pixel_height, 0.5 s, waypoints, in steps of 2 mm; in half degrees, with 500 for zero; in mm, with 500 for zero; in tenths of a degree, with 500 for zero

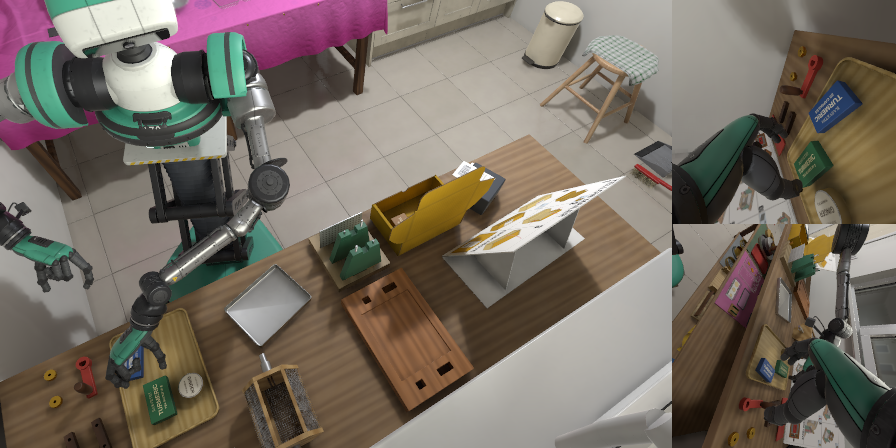R -607 911 401, 8 81 -57, 99 1 15, 76, tips 15 1 124, 24 92 125, 6 92 125, -10 41 66, -21 39 60. L -411 988 221, 25 82 -51, 90 0 43, 67, tips 15 -6 124, 24 -88 125, 6 -88 125, -10 -40 66, -22 -39 60. Base. Camera 1883, 2 84 54, 100 -3 0

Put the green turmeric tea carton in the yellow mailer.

R066283486500500500501t500500500i500500500m500500500r500500500l500500499 L154386419500499501499t500500500i500500500m500499500r500500499l501501500 B500500500
